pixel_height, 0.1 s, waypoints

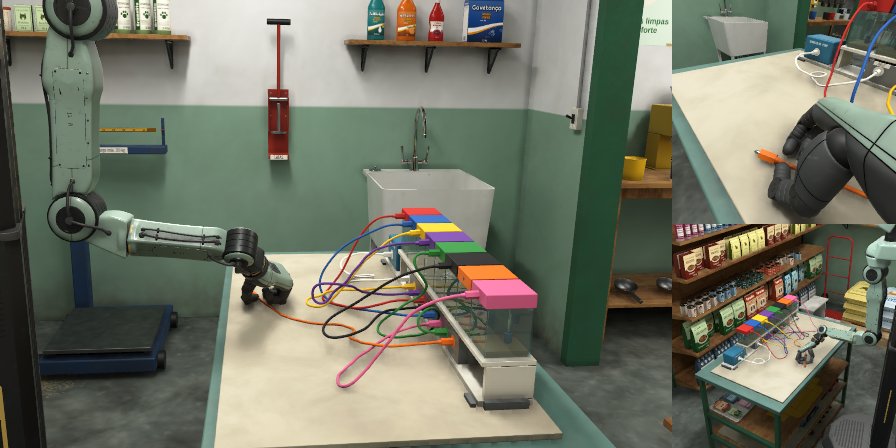R -176 585 1554, -30 87 40, 80 0 60, 5, tips 23 39 128, 24 73 130, 8 53 90, -13 48 80. Base. Camera 595, 0 24 97, 100 -2 0

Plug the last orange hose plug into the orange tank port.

R258302005500500500499t499500501i500500500m499500500r500500500 B500500500
